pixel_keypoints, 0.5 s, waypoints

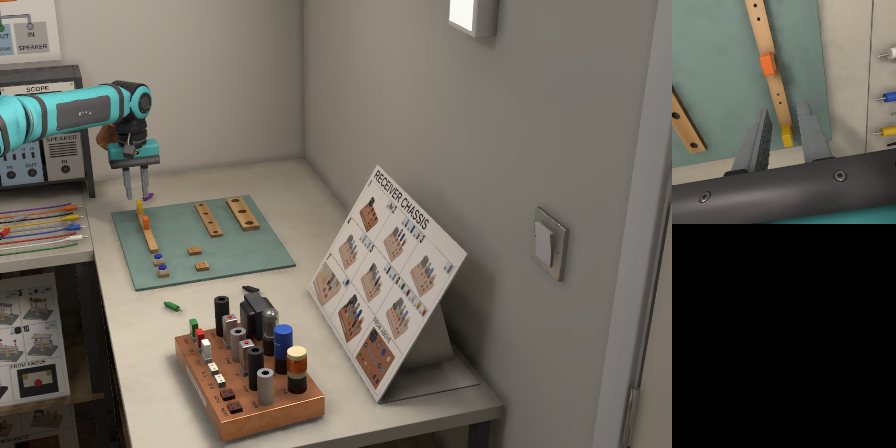R -465 -74 2173, 0 91 42, -94 14 -31, 26. Base. Camera 948, 0 -91 -42

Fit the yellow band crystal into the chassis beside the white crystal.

R298380529312448529293452529
